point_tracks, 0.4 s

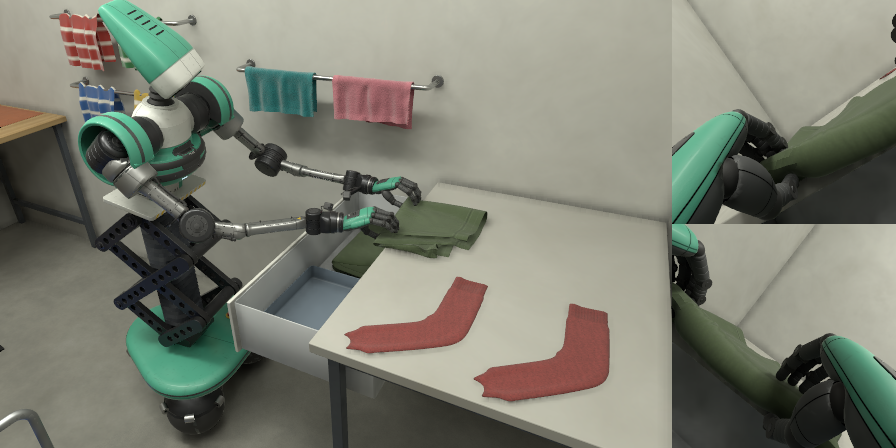R 155 23 1496, 80 55 23, 59 -67 -44, 40, tips 15 21 124, 21 74 126, 4 77 125, -13 74 122, -28 76 109. L 239 -59 1623, 72 69 -2, -51 55 65, 16, tips 17 -37 121, 21 -67 124, 4 -71 124, -12 -72 121, -27 -73 109. Base. Camera 976, -4 -87 -50
0: (355.2, 208.0, 1.468)
1: (381.0, 237.5, 1.509)
2: (393.9, 224.0, 1.483)
3: (0.015, 0.021, 0.124)
4: (0.021, 0.074, 0.126)
5: (0.004, 0.077, 0.125)
6: (-0.013, 0.074, 0.122)
7: (-0.028, 0.076, 0.109)
10: (382.7, 178.5, 1.626)
11: (406.3, 207.7, 1.635)
12: (413.3, 201.2, 1.611)
13: (0.017, -0.037, 0.121)
14: (0.021, -0.067, 0.124)
15: (0.004, -0.071, 0.124)
16: (-0.012, -0.072, 0.121)
17: (-0.027, -0.073, 0.109)
base: (0.000, 0.000, 0.000)

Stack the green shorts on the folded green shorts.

0: (355.1, 208.2, 1.468)
1: (382.7, 235.7, 1.506)
2: (392.1, 225.8, 1.487)
3: (0.015, 0.032, 0.122)
4: (0.021, 0.067, 0.124)
5: (0.004, 0.075, 0.125)
6: (-0.013, 0.069, 0.122)
7: (-0.028, 0.071, 0.109)
10: (382.8, 178.3, 1.625)
11: (404.0, 209.9, 1.643)
12: (415.9, 198.6, 1.602)
13: (0.015, -0.017, 0.125)
14: (0.021, -0.075, 0.125)
15: (0.004, -0.074, 0.125)
16: (-0.012, -0.075, 0.121)
17: (-0.027, -0.076, 0.109)
